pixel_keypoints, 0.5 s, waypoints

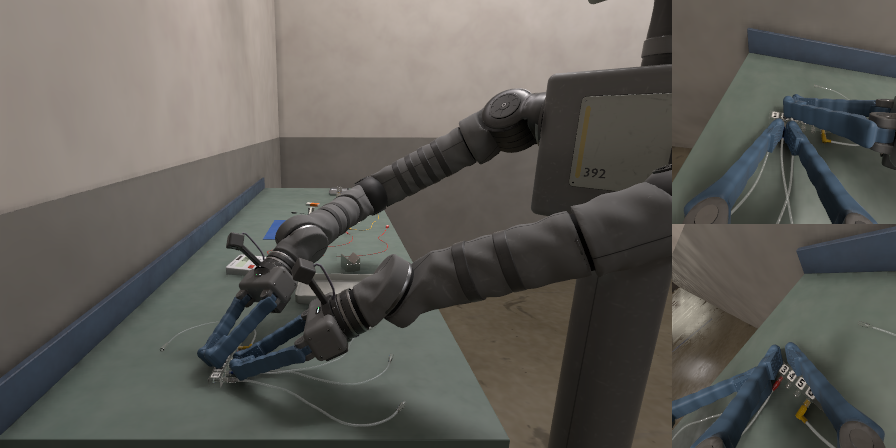R -183 195 579, -48 65 -59, -69 13 71, 6. L -136 205 567, -88 46 14, 2 -26 97, 2. Camera 1215, 0 -97 -25

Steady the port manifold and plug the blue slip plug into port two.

R429622508389721513380716518 L468653499399699494395710502
